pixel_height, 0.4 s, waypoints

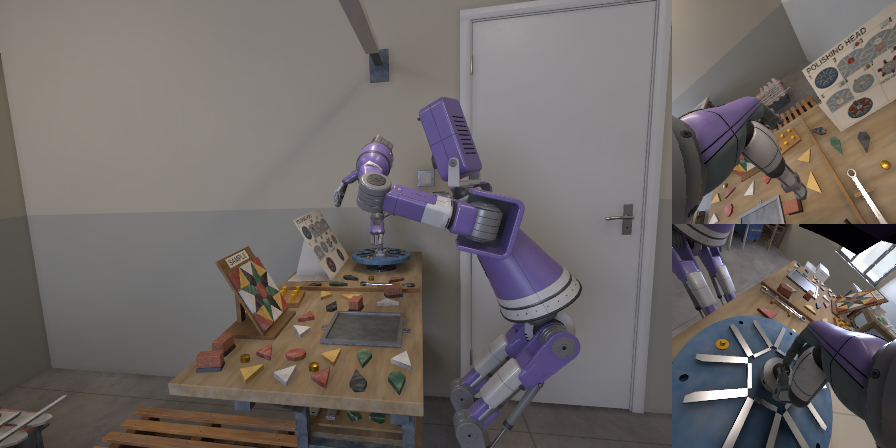R 187 389 1789, 0 100 0, -20 0 -98, 6, tips 17 30 106, 18 60 108, 7 44 74, -10 40 66. L 61 137 1446, 0 100 0, 98 0 -21, 96, tips 15 12 123, 21 -106 124, 4 -106 125, -13 -107 122. Base. Camera 480, -1 15 99, 100 5 0

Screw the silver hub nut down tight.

R379248090500567500494t501510495i502489493m500500497r500500497 B500500500
